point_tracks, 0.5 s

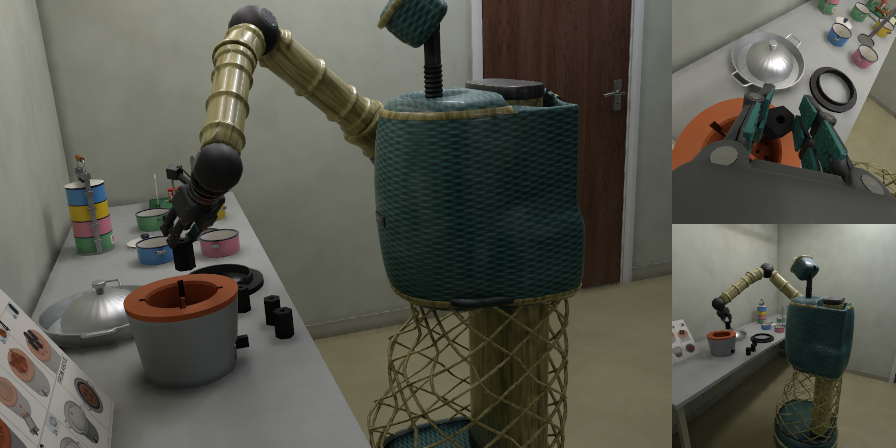R -316 14 1377, -46 50 74, 74 -24 63, 35. Base. Camera 639, -8 -96 -27
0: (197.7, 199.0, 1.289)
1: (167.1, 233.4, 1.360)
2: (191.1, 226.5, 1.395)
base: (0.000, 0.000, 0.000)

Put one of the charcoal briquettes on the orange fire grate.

0: (200.1, 206.0, 1.252)
1: (174.4, 239.2, 1.331)
2: (183.6, 236.4, 1.345)
